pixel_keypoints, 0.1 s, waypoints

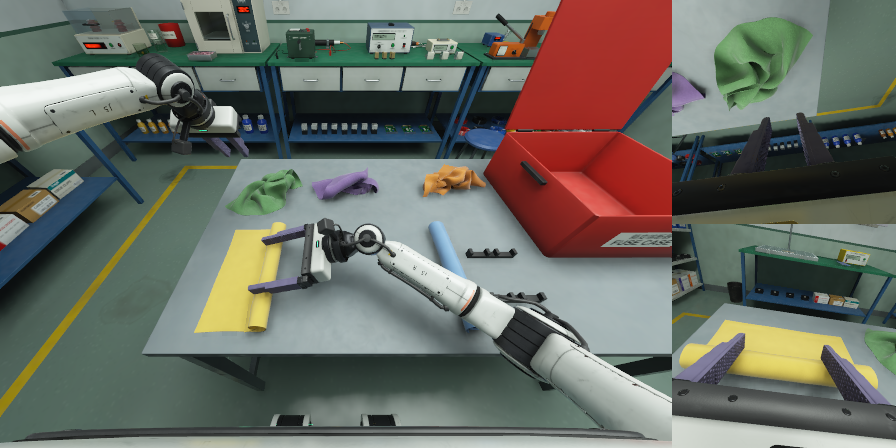R -173 91 526, -94 23 25, 0 -74 67, 120. L -280 -203 626, 0 12 99, -100 0 0, 40. Base. Head 0 48. Camera 1299, 0 -67 -74

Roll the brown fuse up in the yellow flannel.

R466543503413599505427522504 L376356500 B500500500 E497499
